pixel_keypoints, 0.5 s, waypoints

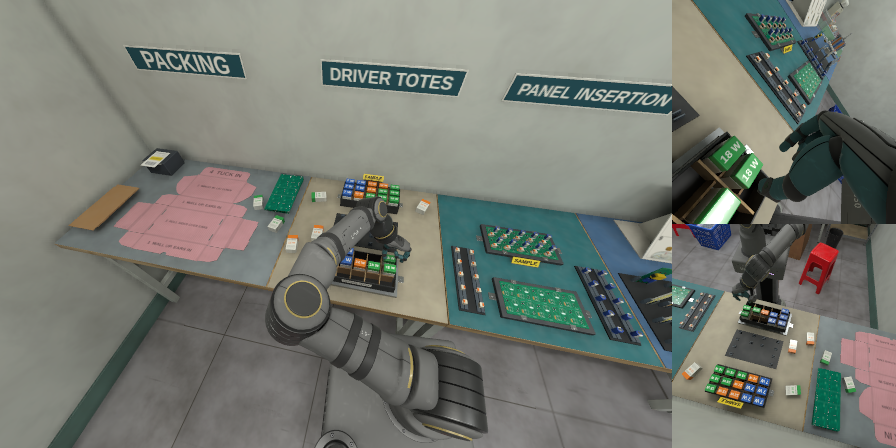R 179 106 719, -8 69 72, 98 19 -6, 25, tips 12 13 105, 13 65 105, 5 36 62. Base. Camera 751, 0 -62 -78

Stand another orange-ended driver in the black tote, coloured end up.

R568511500550548500562552501t499500500i500500500m500500500 B503503500
